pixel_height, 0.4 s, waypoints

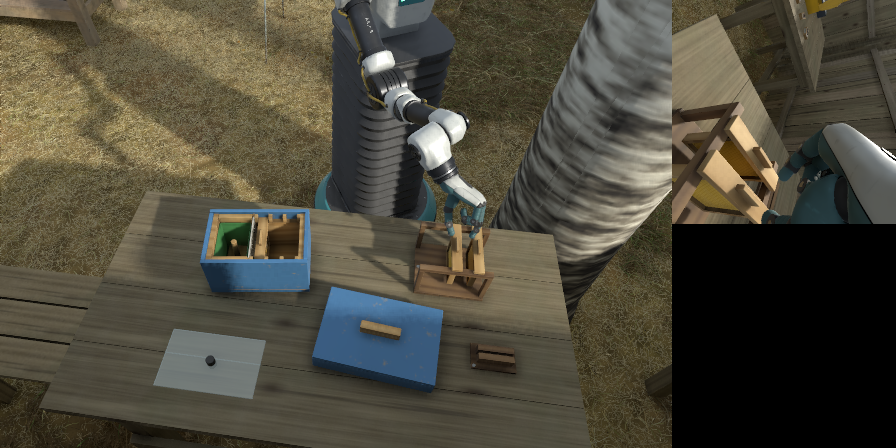R 300 871 634, -6 82 -57, 98 -5 -18, 18, tips 15 23 124, 15 70 126, 7 43 74, -10 40 66, -21 40 59. Base. Camera 1037, 1 80 60, 100 -1 0

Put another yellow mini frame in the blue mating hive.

R458239138500499500489t500507500i501488500m500500500r500500499l500500500 B500500500
